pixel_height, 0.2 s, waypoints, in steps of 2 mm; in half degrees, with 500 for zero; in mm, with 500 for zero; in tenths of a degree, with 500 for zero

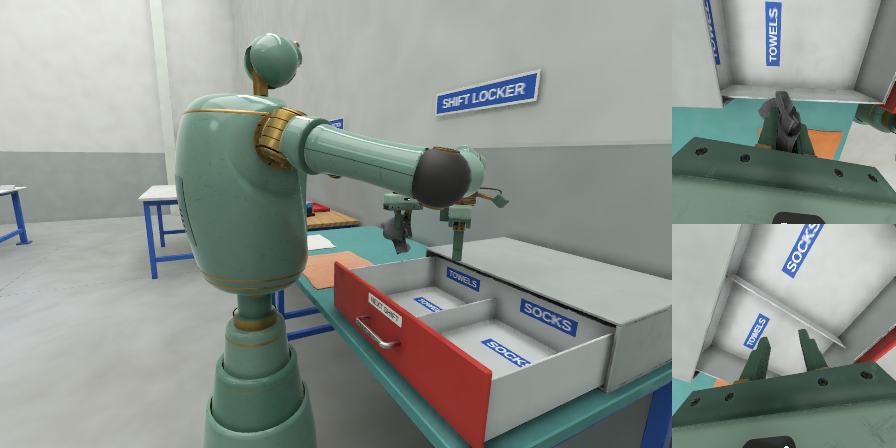R 296 228 753, 1 100 0, -37 0 -93, 40. L 206 232 969, 1 100 -5, -97 0 -24, 16. Base. Camera 1265, 0 21 98, 100 -1 0

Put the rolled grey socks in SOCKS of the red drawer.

R456251519 L401232517500500500494 B499498500
